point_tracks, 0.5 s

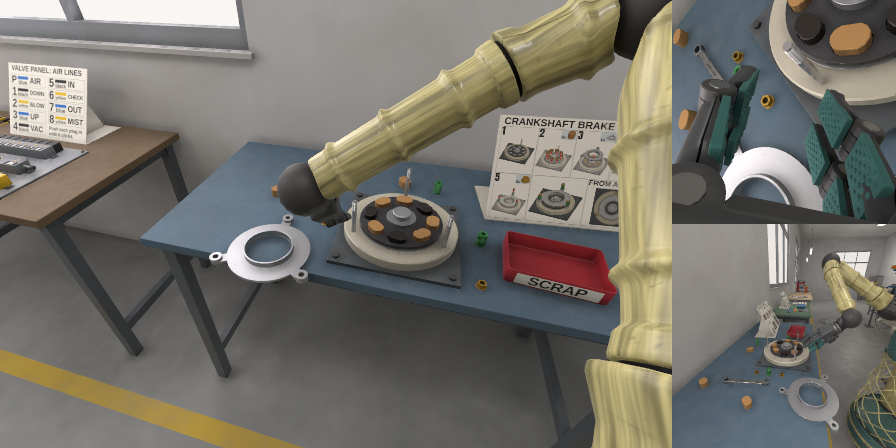R -1 -40 766, 22 7 97, 32 94 -14, 49. Base. Camera 608, 0 -78 -62
0: (320.6, 198.2, 0.649)
1: (329.6, 191.8, 0.771)
2: (339.3, 219.6, 0.761)
base: (0.000, 0.000, 0.000)

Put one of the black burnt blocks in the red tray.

0: (370.2, 163.0, 0.689)
1: (375.7, 177.3, 0.811)
2: (371.1, 202.8, 0.787)
